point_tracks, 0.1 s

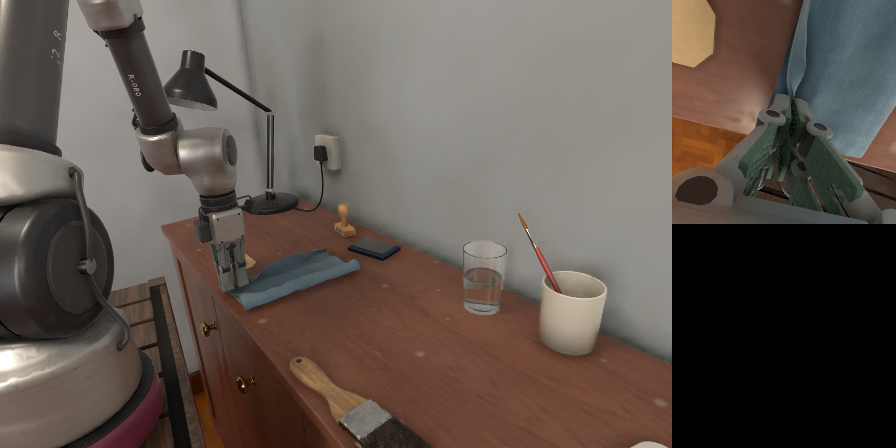R -197 105 819, 8 93 36, 54 27 -80, 2. Camera 1208, -8 -93 -36
0: (221.5, 219.7, 0.776)
1: (230.2, 275.9, 0.828)
2: (234.3, 280.1, 0.811)

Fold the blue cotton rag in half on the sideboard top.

0: (221.5, 219.7, 0.776)
1: (227.6, 273.1, 0.840)
2: (237.2, 283.2, 0.799)
